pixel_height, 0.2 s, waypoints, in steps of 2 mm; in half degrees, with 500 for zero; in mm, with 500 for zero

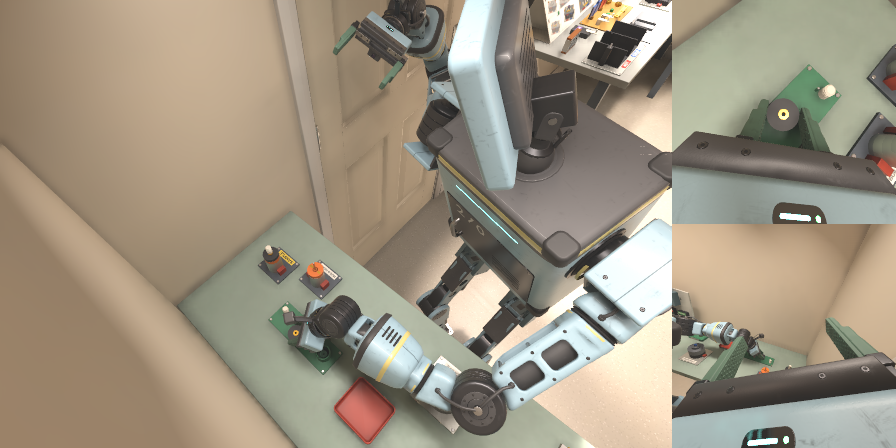R 15 478 742, -54 7 -84, -77 -44 46, 110. L -182 959 340, -60 79 13, 20 0 98, 43. Camera 1841, -7 82 57, 100 8 0

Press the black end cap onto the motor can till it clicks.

L294327453500500500490
